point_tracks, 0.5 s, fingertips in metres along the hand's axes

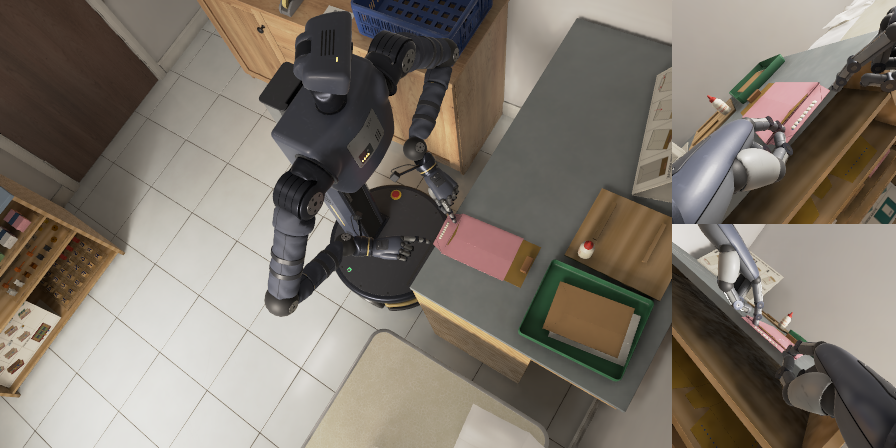R 248 82 1768, 79 28 55, 61 -22 -76, 0, tips 33 78 94, 29 110 121, 5 40 64, -10 37 58, -22 38 55. L 354 -57 1770, 38 53 76, -47 -60 65, 0, tips 33 -78 95, 29 -111 121, 5 -40 64, -10 -38 59, -22 -38 55. Base. Camera 2454, -25 -35 -90
0: (384.4, 238.8, 1.702)
1: (409.8, 249.1, 1.776)
2: (414.3, 247.9, 1.760)
3 thumb: (0.033, 0.078, 0.094)
4 index: (0.029, 0.110, 0.121)
5 middle: (0.005, 0.040, 0.064)
6 ring: (-0.010, 0.037, 0.058)
7 little: (-0.022, 0.038, 0.055)
10: (435.9, 183.5, 1.679)
11: (443.0, 203.5, 1.776)
12: (446.7, 207.1, 1.763)
13 thumb: (0.033, -0.078, 0.095)
14 index: (0.029, -0.111, 0.121)
15 middle: (0.005, -0.040, 0.064)
16 ring: (-0.010, -0.038, 0.059)
17 little: (-0.022, -0.038, 0.055)
base: (0.000, 0.000, 0.000)

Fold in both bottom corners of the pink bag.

0: (391.4, 239.2, 1.691)
1: (415.4, 249.7, 1.768)
2: (420.1, 248.6, 1.753)
5 middle: (0.005, 0.040, 0.065)
7 little: (-0.021, 0.038, 0.055)
10: (436.5, 183.9, 1.682)
11: (443.5, 203.8, 1.780)
12: (447.2, 207.4, 1.767)
14 index: (0.028, -0.110, 0.121)
16 ring: (-0.010, -0.038, 0.058)
